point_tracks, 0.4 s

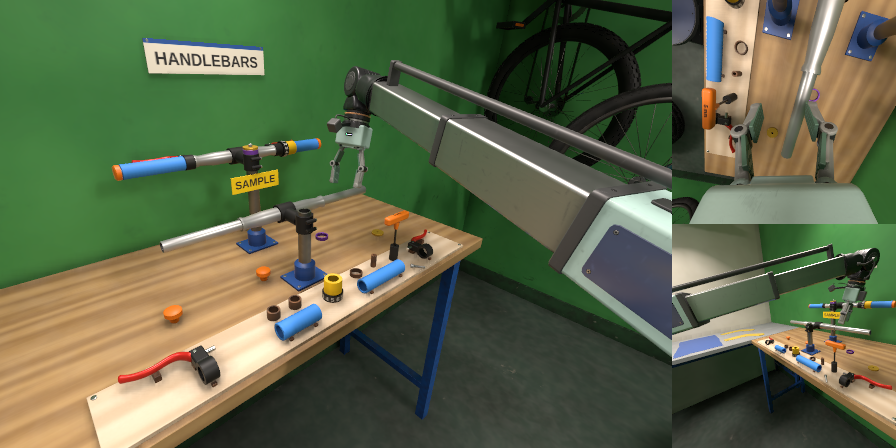R 25 -108 841, -17 97 20, -85 -25 47, 54. Base. Camera 1242, 3 -91 -42
0: (353.7, 130.5, 0.818)
1: (358.1, 182.3, 0.824)
2: (332.3, 176.8, 0.859)
base: (0.000, 0.000, 0.000)

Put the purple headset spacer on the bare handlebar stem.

0: (353.8, 130.4, 0.817)
1: (358.2, 182.3, 0.823)
2: (332.4, 176.7, 0.858)
base: (0.074, -0.001, 0.000)
